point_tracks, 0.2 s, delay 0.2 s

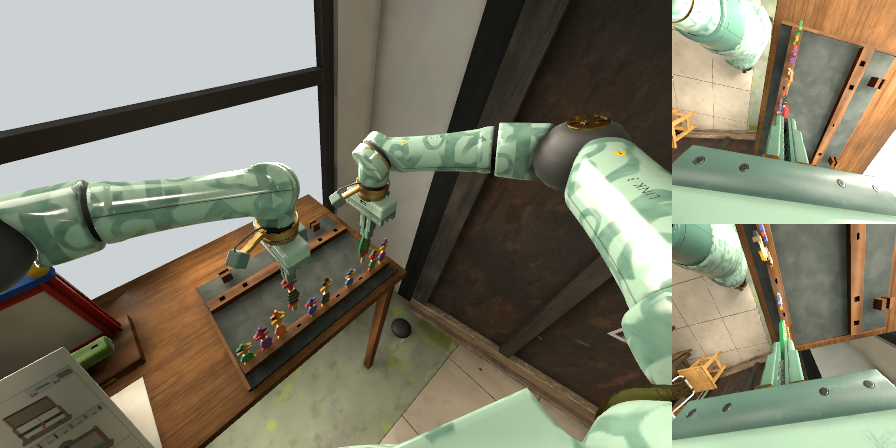R 77 20 644, 0 72 70, -64 -53 55, 4. L -95 100 521, 0 72 70, -65 -53 54, 4. Base. Camera 689, 0 -72 -69
0: (370.6, 192.2, 0.561)
1: (369.4, 233.7, 0.637)
2: (362.5, 228.3, 0.651)
10: (278.7, 231.2, 0.437)
11: (284.4, 269.0, 0.527)
12: (290.9, 276.6, 0.514)
base: (0.000, 0.000, 0.000)

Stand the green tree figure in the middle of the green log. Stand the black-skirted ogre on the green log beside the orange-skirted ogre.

0: (347.9, 181.0, 0.514)
1: (348.2, 227.0, 0.592)
2: (343.7, 221.7, 0.604)
10: (248.3, 190.4, 0.392)
11: (260.9, 240.3, 0.481)
12: (265.4, 246.9, 0.469)
